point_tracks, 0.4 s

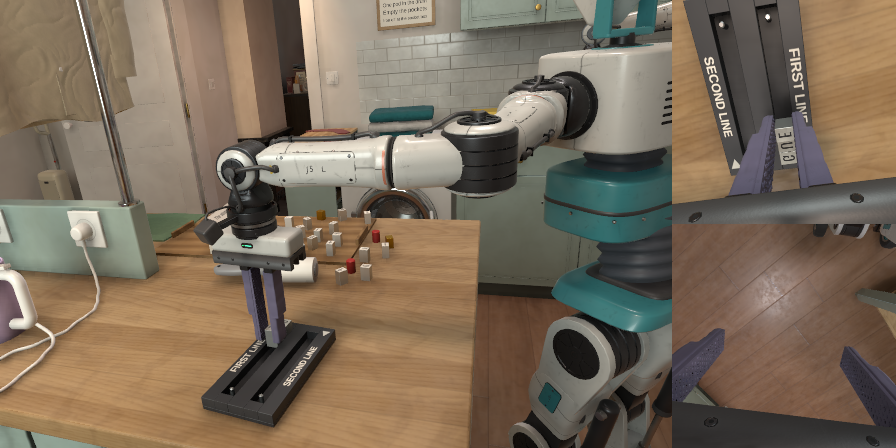R 718 -273 1352, 8 94 34, -89 22 -41, 128. L -100 164 717, 8 94 33, -92 -6 39, 19. Base. Camera 433, -8 -94 -34
0: (588.2, 85.2, 1.311)
1: (600.9, 124.8, 1.382)
2: (566.5, 132.1, 1.322)
10: (258.5, 258.5, 0.677)
11: (258.6, 328.3, 0.725)
12: (280.5, 332.0, 0.710)
base: (0.000, 0.000, 0.000)

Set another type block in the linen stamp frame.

0: (588.2, 85.3, 1.311)
1: (600.9, 124.9, 1.382)
2: (566.5, 132.1, 1.322)
10: (260.0, 263.4, 0.682)
11: (256.9, 331.8, 0.732)
12: (284.9, 336.7, 0.712)
